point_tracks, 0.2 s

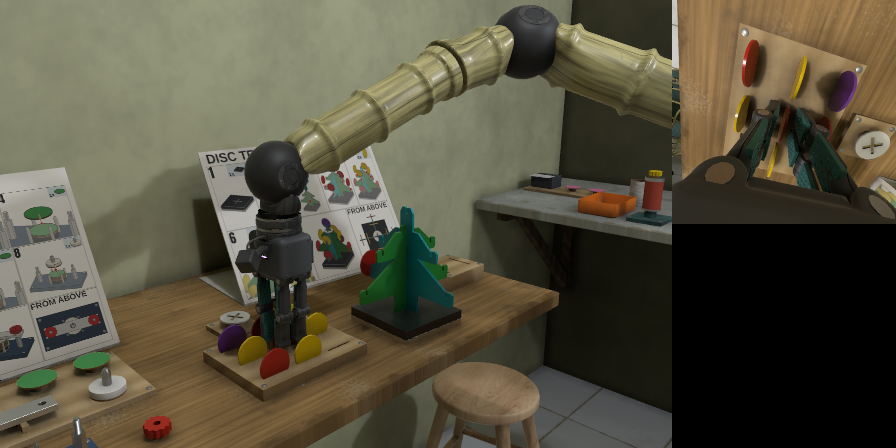R -77 154 852, 2 97 25, -67 -17 72, 22. Camera 411, -2 -97 -25
0: (279.1, 249.5, 0.822)
1: (291.4, 332.8, 0.836)
2: (274.0, 324.1, 0.867)

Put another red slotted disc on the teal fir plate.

0: (279.1, 249.6, 0.822)
1: (286.7, 330.5, 0.844)
2: (278.5, 326.3, 0.859)
